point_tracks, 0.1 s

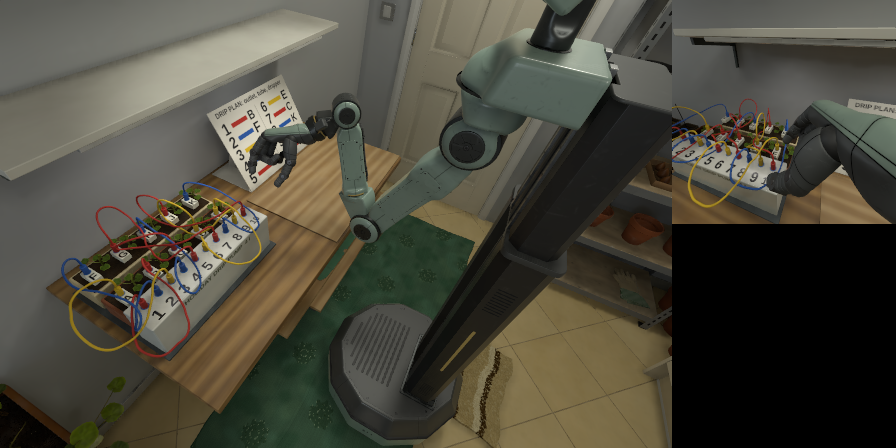R -184 -131 854, -42 88 24, -87 -46 16, 37, tips 19 17 149, 19 95 151, 8 52 90, -13 48 79. Base. Camera 1613, 9 -69 -72
0: (282.4, 130.0, 0.825)
1: (274.3, 178.0, 0.849)
2: (255.9, 168.4, 0.858)
3: (0.019, 0.017, 0.149)
4: (0.019, 0.095, 0.151)
5: (0.008, 0.052, 0.090)
6: (-0.013, 0.048, 0.079)
base: (0.000, 0.000, 0.000)

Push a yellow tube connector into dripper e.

0: (286.8, 129.6, 0.832)
1: (278.5, 177.4, 0.844)
2: (259.8, 168.5, 0.855)
4: (0.019, 0.096, 0.150)
5: (0.007, 0.052, 0.090)
6: (-0.013, 0.048, 0.080)
